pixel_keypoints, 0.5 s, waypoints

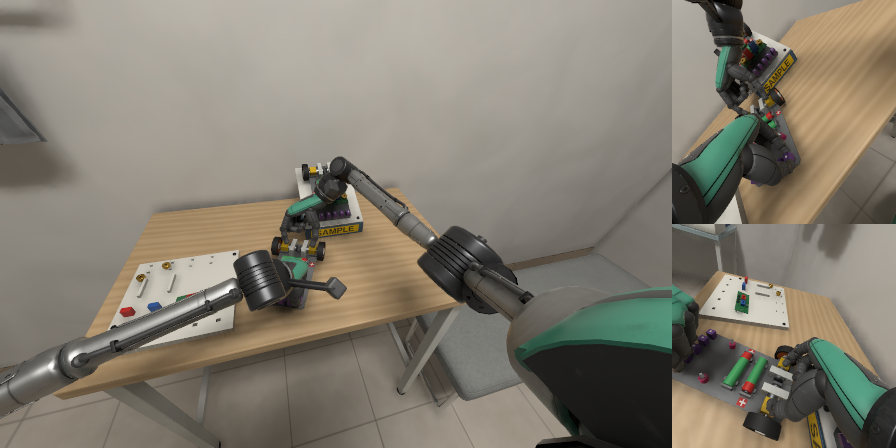R -98 46 645, -8 94 33, -99 -11 8, 37, tips 16 11 124, 16 82 125, 6 43 75, -10 40 66, -21 39 59. L -81 161 523, -3 77 63, -11 63 -77, 1, tips 15 -35 124, 16 -58 126, 7 -45 62, -10 -43 56, -22 -42 51. Base. Head -24 34. Camera 1346, 4 -78 -63

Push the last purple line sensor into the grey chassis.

R465464511472530510455527509t495502500i499500500m500500500r500501500l500500500 L458558520461617520463608511t503476490i505526488m500500500r500500500l501501501 B500500500 E501500
